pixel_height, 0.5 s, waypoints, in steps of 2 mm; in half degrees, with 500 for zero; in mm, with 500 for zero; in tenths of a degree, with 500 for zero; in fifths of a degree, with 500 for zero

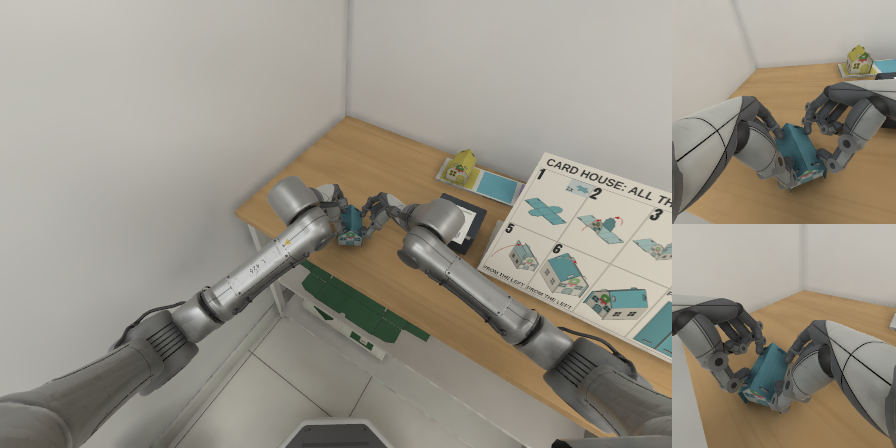R 67 616 495, -64 77 4, 6 0 100, 18, tips 16 27 122, 17 75 123, 7 47 80, -10 43 72. L 20 604 499, 40 92 -1, -5 1 -100, 17, tips 16 -27 122, 18 -73 123, 7 -47 80, -11 -43 72. Base. Head -1 51. Camera 1467, 0 78 62, 100 0 0

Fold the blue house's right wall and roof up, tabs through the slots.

R364218432500500500499t500500500i500500500m500500500r500500500 L341216436499500495501t500499501i500499501m500500500r500500499 B500500500
